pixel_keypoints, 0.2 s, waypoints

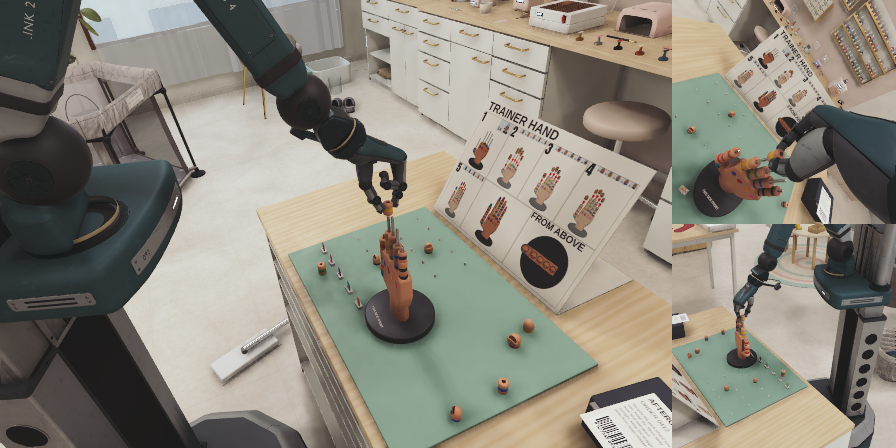R 88 -36 768, 18 86 47, 89 -35 29, 4, tips 16 34 124, 16 61 125, 7 44 63. Base. Camera 685, -12 -80 -58

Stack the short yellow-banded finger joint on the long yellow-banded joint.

R540375508546477508555471506t501508498i501492498m500500500 B500500500
